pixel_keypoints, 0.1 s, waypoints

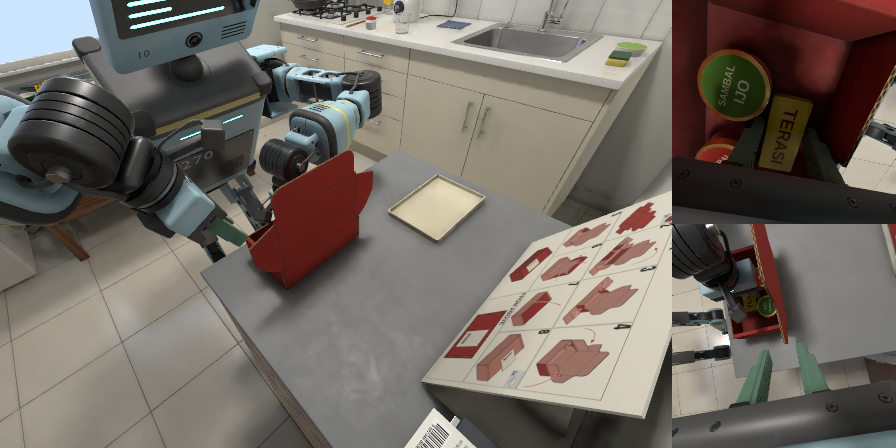R -154 9 438, 34 41 85, 69 50 -52, 30. L -86 28 716, 6 71 70, -69 -48 54, 46. Base. Camera 532, -5 -71 -70

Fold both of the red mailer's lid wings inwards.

R327445501 L452409418 B500500500
